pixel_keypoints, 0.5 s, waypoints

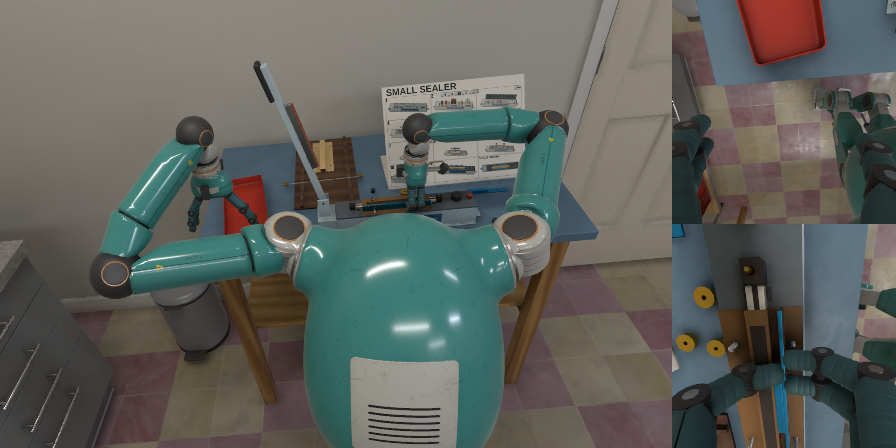R 205 -52 1178, 7 72 70, 5 69 -72, 0, tips 0 -9 128, 12 7 129, -12 7 130. L -260 -2 1021, 8 75 66, 99 0 -11, 126, tips 0 75 145, 12 -74 147, -12 -74 147. Base. Camera 826, -8 -75 -66

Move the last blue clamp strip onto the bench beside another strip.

R577413498t500504498i500495498m500495498 L374435500 B500500500
